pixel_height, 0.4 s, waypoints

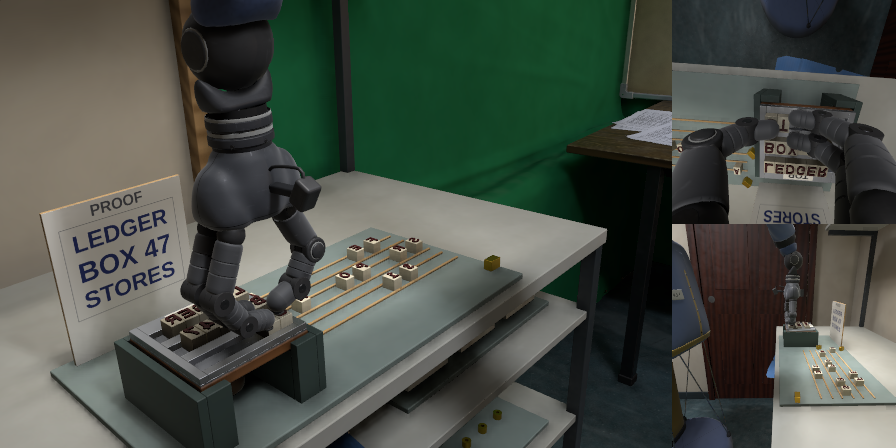R -86 316 562, 3 100 0, -70 2 -72, 9, tips 0 -17 159, 15 14 161, -15 14 161. Base. Camera 421, -2 37 93, 100 5 0

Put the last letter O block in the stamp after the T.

R270296120500500500509t500496500i500505500m500505500 B500500500
